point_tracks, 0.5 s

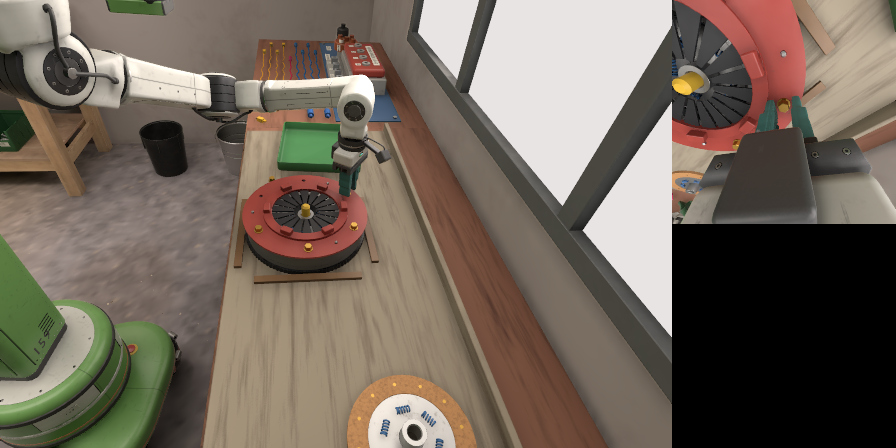R 30 -93 961, -6 74 67, 48 -57 67, 23. Base. Camera 696, 6 -73 -68
0: (351.1, 145.2, 0.880)
1: (342.9, 190.9, 0.947)
2: (350.7, 182.3, 0.975)
base: (0.000, 0.000, 0.000)

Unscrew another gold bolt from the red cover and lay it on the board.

0: (351.3, 145.1, 0.880)
1: (339.0, 187.6, 0.955)
2: (355.0, 185.2, 0.967)
